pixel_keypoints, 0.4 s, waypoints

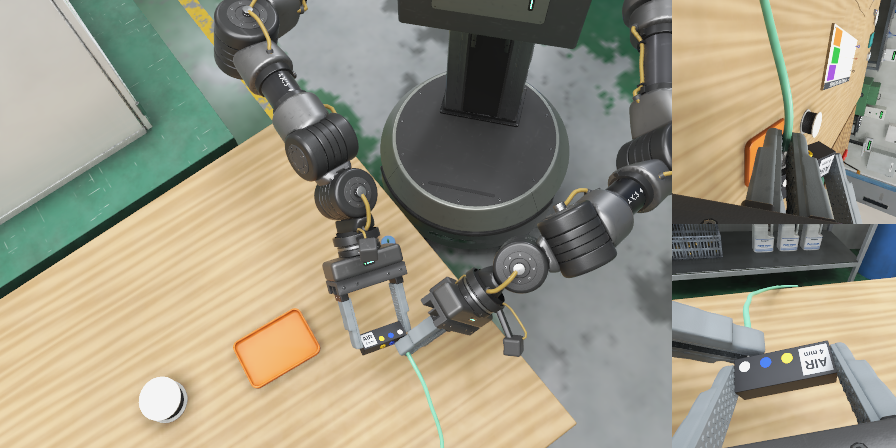R 66 159 964, 25 97 7, -91 26 -34, 69. L 105 180 962, -72 61 34, -57 -24 -78, 6. Camera 1934, -12 -39 -91

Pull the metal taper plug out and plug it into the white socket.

R525544497569650493521674497 L634613498566678502573680497
